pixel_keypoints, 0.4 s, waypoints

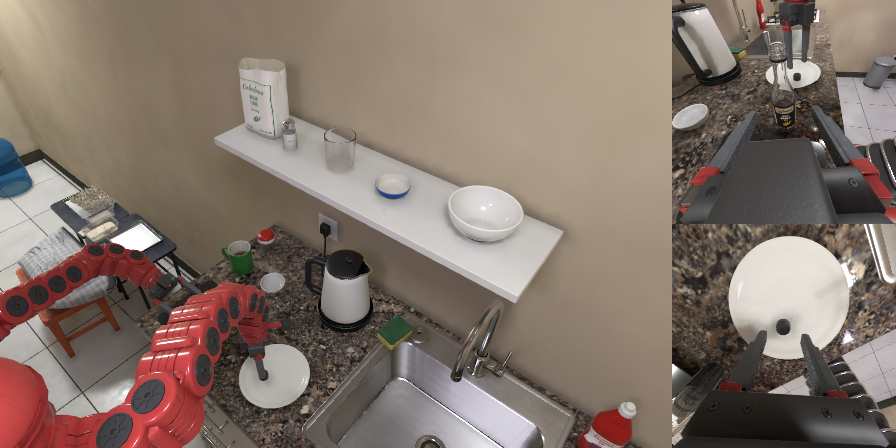R -205 386 1226, 0 76 65, 17 64 -75, 50. L -413 253 1318, 83 56 -5, -44 59 -68, 80. Camera 1161, 0 -76 -65

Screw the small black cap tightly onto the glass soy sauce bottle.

R423684527426707522428736529 L351618497376668501393638492
